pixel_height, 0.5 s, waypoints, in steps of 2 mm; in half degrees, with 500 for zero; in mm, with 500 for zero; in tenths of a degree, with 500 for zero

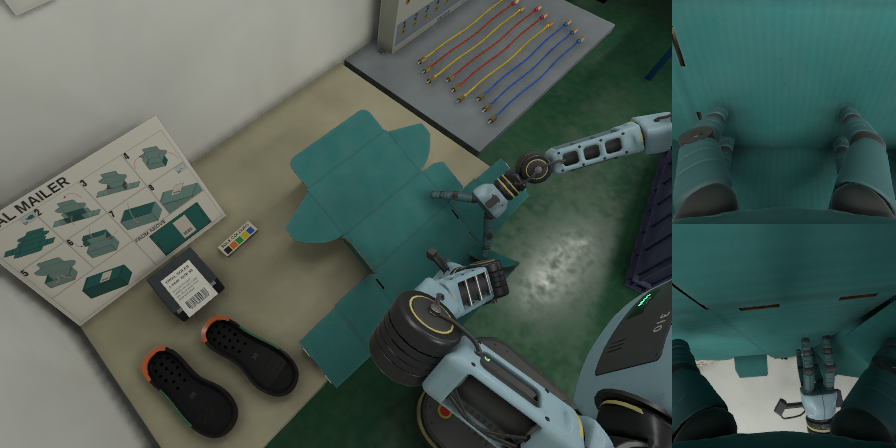R 286 868 460, -71 60 -38, 65 32 -69, 112, tips 18 -95 112, 19 96 111, -19 94 113, -19 -95 112. L 215 912 330, -29 91 30, 72 0 69, 112, tips 19 66 131, 19 -66 131, -19 -66 131, -19 66 131. Base. Camera 1722, -1 88 48, 100 1 0

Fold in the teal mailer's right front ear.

R455224427501499502500i500497502m500500499r500500499 L426282403500500500490t499499500i500503501m500503502r500499501 B500500500
